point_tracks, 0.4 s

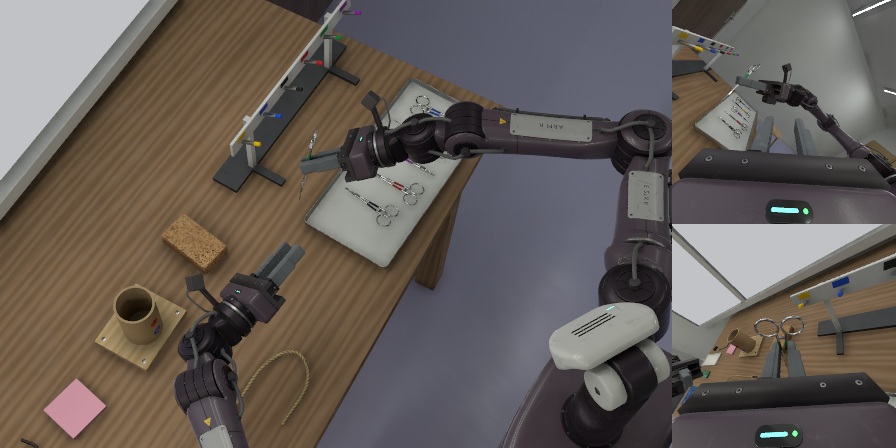R -48 -103 1769, -92 19 33, 19 -53 83, 9. L -74 46 1636, 62 -72 31, 52 8 -85, 30. Camera 2482, 1 -47 -88
0: (372.1, 148.9, 1.730)
1: (305.8, 167.7, 1.757)
2: (309.3, 159.7, 1.781)
10: (241.1, 307.1, 1.599)
11: (296.7, 252.9, 1.615)
12: (281.8, 249.8, 1.658)

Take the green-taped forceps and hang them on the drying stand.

0: (351.5, 162.1, 1.731)
1: (291.1, 168.3, 1.789)
2: (296.2, 162.2, 1.802)
10: (241.2, 307.1, 1.599)
11: (296.8, 252.9, 1.615)
12: (282.0, 249.8, 1.658)
